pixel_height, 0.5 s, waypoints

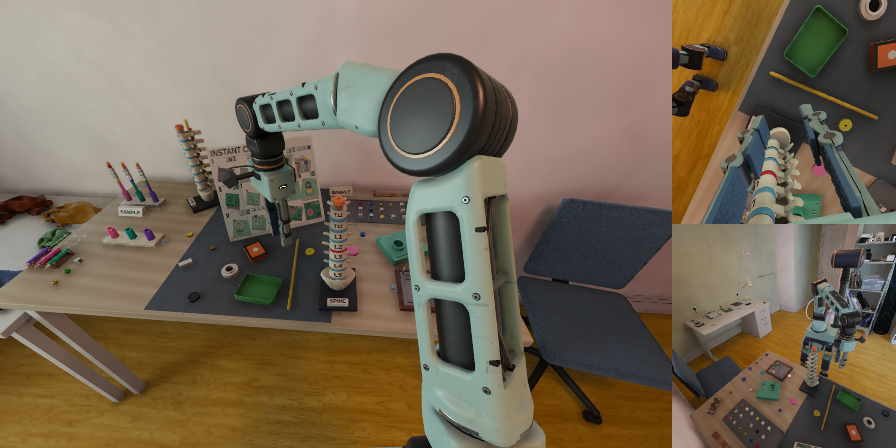R -136 426 490, 0 100 0, -63 0 78, 38. Base. Camera 702, 0 63 77, 100 0 0

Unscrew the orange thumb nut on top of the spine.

R321187387500568499500
